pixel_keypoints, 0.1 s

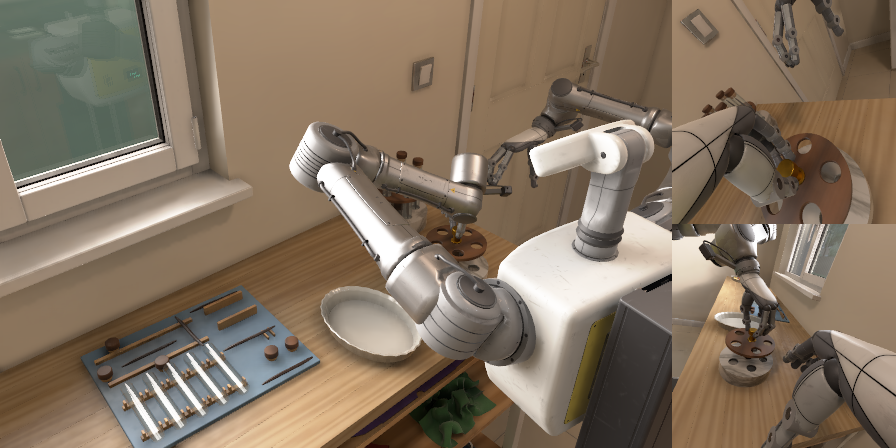R 465 -110 1601, -11 97 20, -97 -6 -23, 104, tips 9 -10 133, 25 112 135, 6 113 135, -11 113 131. L 296 10 1488, 0 85 53, -2 53 -85, 19, tips 15 -31 134, 26 -66 136, 6 -67 135, -11 -44 68. Base. Camera 1799, -1 -84 -54

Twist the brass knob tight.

R684367500698438500655433500t500500500i500500500m500500500r500500500 L625440500619509505622502495t501487496i499507497m500506497r500500498 B500500500
